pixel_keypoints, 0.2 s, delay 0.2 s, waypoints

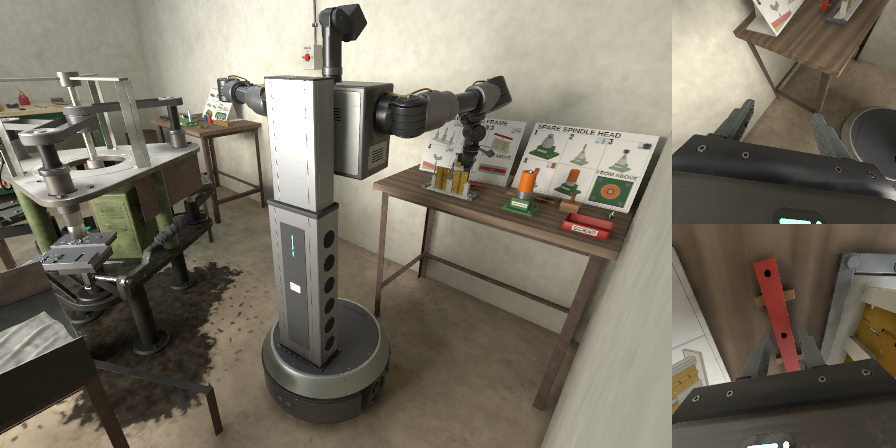R 577 -198 1522, -1 90 44, -47 39 -79, 38. L -24 -455 1661, 77 55 32, -25 72 -65, 79. Base. Camera 1330, 0 -90 -44

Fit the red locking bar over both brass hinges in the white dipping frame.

R631397504628433503626438503 L475336500491368500497351500 B500500500
